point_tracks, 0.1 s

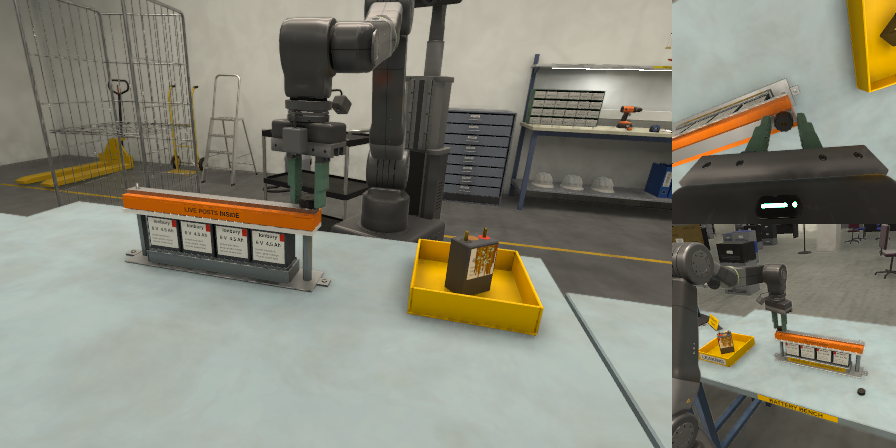R -46 -43 620, -3 94 33, 86 20 -48, 37. Base. Camera 321, 3 -94 -33
0: (307.4, 120.7, 0.580)
1: (292.9, 193.9, 0.633)
2: (321.6, 199.6, 0.606)
base: (0.000, 0.000, 0.000)

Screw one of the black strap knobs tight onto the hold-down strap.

0: (307.2, 121.2, 0.581)
1: (289.5, 196.2, 0.622)
2: (324.1, 197.8, 0.619)
